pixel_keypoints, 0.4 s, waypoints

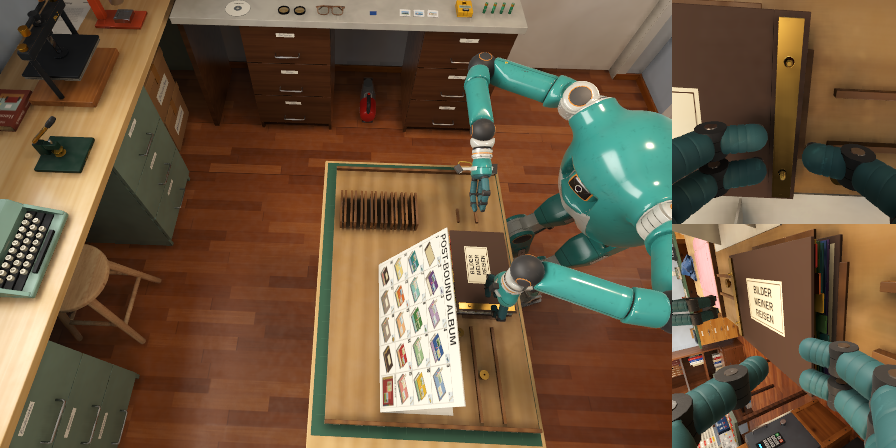R 447 -54 1269, -2 100 4, 3 -4 100, 20, tips 0 -19 145, 12 18 147, -12 18 146. L 435 218 1144, -1 48 88, -4 88 -47, 20, tips 0 20 130, 12 -18 131, -12 -18 131. Base. Camera 2002, 0 -48 -88

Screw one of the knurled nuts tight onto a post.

R644415500646473496640473504t500501500i500500500m500500500 L670593500656638490652591510t500533517i500466517m500466517 B500500500
